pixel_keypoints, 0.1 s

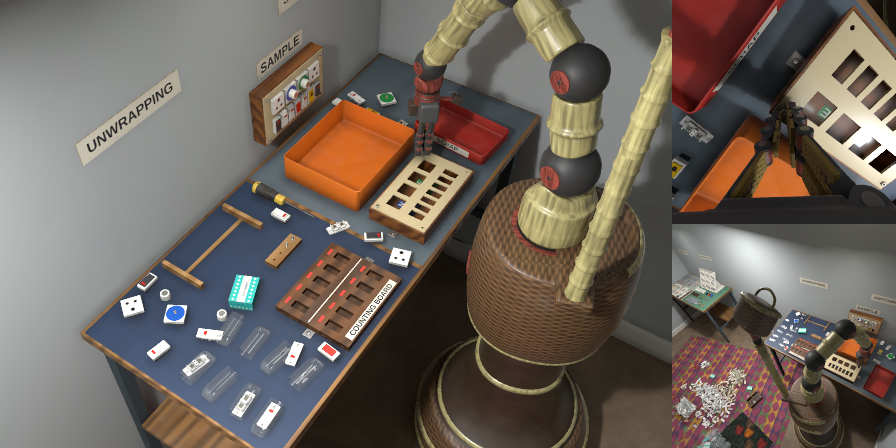R 241 -214 2071, 1 69 73, 11 72 -68, 8. Base. Camera 1474, 0 -66 -75

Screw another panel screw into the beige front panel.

R589334502585381500583388503 B500500500
